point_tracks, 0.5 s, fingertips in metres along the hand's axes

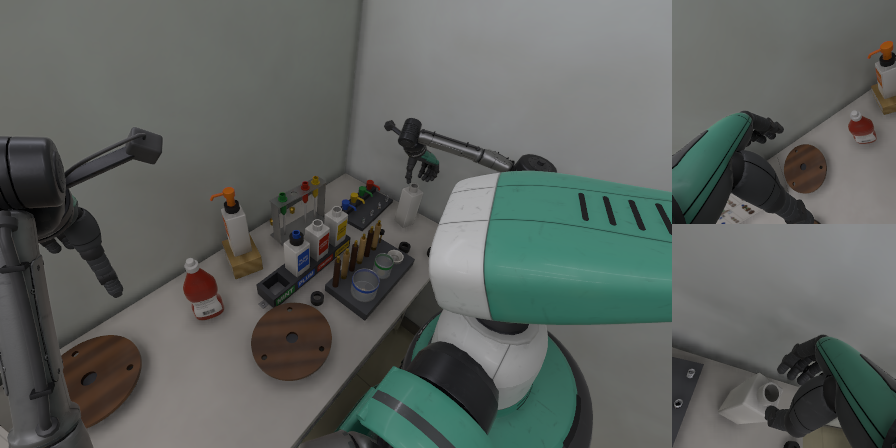R 271 -158 1051, -7 72 69, 83 -34 44, 43, tips 15 18 124, 21 76 126, 4 76 125, -13 76 122, -28 78 110. L -310 47 397, -6 72 69, 74 50 -45, 96, tips 15 12 123, 21 -106 124, 4 -106 125, -13 -107 122, -28 -104 102. Base. Camera 800, 7 -72 -69
0: (424.0, 145.0, 0.969)
1: (407.9, 179.2, 1.038)
2: (421.2, 174.1, 1.065)
3 thumb: (0.015, 0.018, 0.124)
4 index: (0.021, 0.076, 0.126)
5 middle: (0.004, 0.076, 0.125)
6 ring: (-0.013, 0.076, 0.122)
7 little: (-0.028, 0.078, 0.110)
10: (36.8, 184.3, 0.313)
11: (112.6, 286.3, 0.370)
12: (77.1, 236.3, 0.423)
13 thumb: (0.015, 0.012, 0.123)
14 index: (0.021, -0.106, 0.124)
15 middle: (0.004, -0.106, 0.125)
16 ring: (-0.013, -0.107, 0.122)
17 little: (-0.028, -0.104, 0.102)
base: (0.000, 0.000, 0.000)

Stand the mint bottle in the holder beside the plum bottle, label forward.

0: (424.3, 146.5, 0.973)
1: (408.0, 180.4, 1.042)
2: (421.4, 175.4, 1.070)
4 index: (0.021, 0.075, 0.126)
7 little: (-0.028, 0.079, 0.110)
10: (36.7, 184.4, 0.313)
11: (112.5, 286.3, 0.371)
12: (77.0, 236.3, 0.423)
